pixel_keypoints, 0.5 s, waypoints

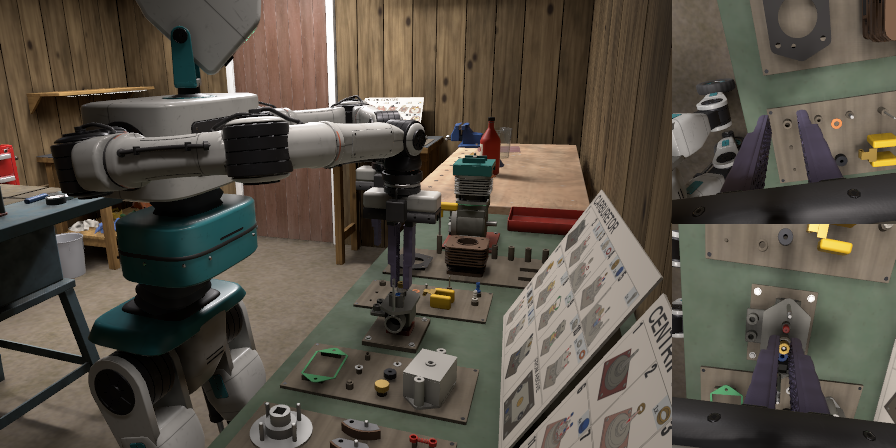R 119 103 993, 2 96 28, 93 9 -37, 11. L 115 37 1239, 3 96 28, 93 7 -36, 30. Base. Camera 480, -3 -96 -28

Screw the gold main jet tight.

R564488501562579507566586493 L549446500 B500500500
